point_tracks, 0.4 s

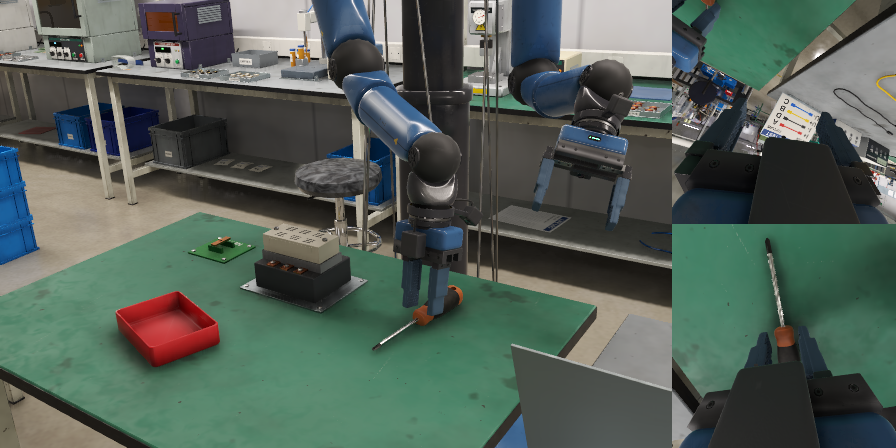R 134 121 1121, -6 98 19, -70 -17 69, 38. L 342 -20 1045, -33 88 -35, 94 27 -21, 94. Base. Camera 560, -5 -93 -36
0: (428.3, 225.0, 1.098)
1: (437.0, 306.3, 1.101)
2: (407.5, 297.0, 1.141)
10: (591.3, 139.0, 1.087)
11: (614.5, 219.7, 1.033)
12: (534.2, 198.4, 1.057)
base: (0.000, 0.000, 0.000)

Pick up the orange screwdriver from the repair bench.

0: (427.8, 235.9, 1.100)
1: (436.5, 317.0, 1.103)
2: (407.1, 307.3, 1.143)
10: (591.4, 139.2, 1.087)
11: (614.6, 219.9, 1.033)
12: (534.3, 198.5, 1.056)
